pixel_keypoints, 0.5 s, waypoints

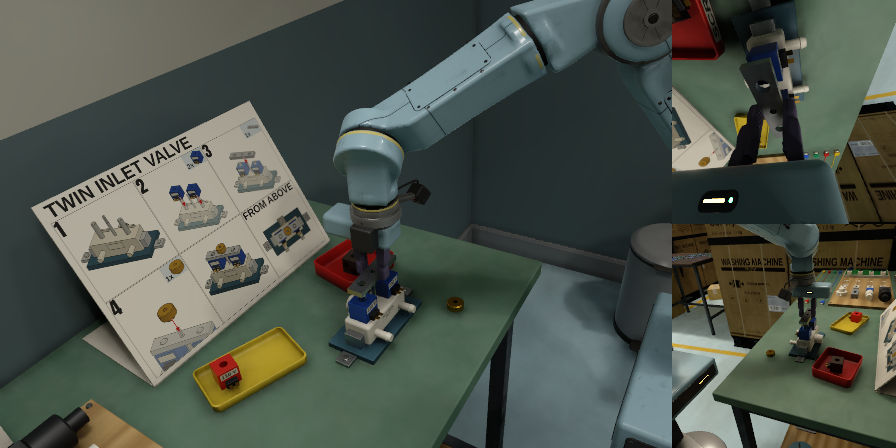R 63 66 802, 10 84 53, 83 22 -51, 23. Base. Camera 603, -11 -84 -53

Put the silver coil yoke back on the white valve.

R537470509533571505554581510 B500500500
